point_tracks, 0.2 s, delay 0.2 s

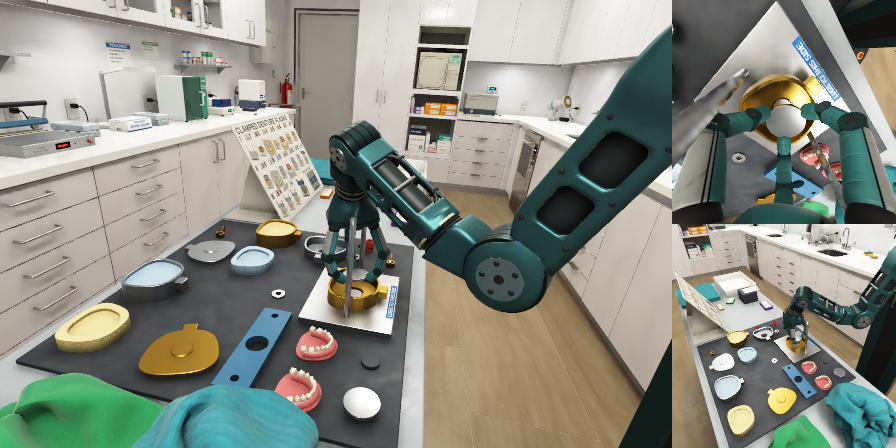R 33 88 680, 4 96 29, 8 28 -96, 40, tips 0 -27 151, 27 15 152, -23 14 152. Base. Camera 1287, 5 -92 -38
0: (351.2, 207.9, 0.646)
1: (351.0, 264.5, 0.709)
2: (355.3, 277.7, 0.652)
3: (0.000, -0.027, 0.151)
4: (0.027, 0.015, 0.152)
5: (-0.023, 0.014, 0.152)
base: (0.000, 0.000, 0.000)

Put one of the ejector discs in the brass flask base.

0: (350.7, 212.8, 0.649)
1: (351.1, 270.1, 0.706)
2: (354.2, 280.4, 0.662)
3: (0.000, 0.002, 0.137)
4: (-0.015, -0.006, 0.123)
5: (0.017, -0.004, 0.125)
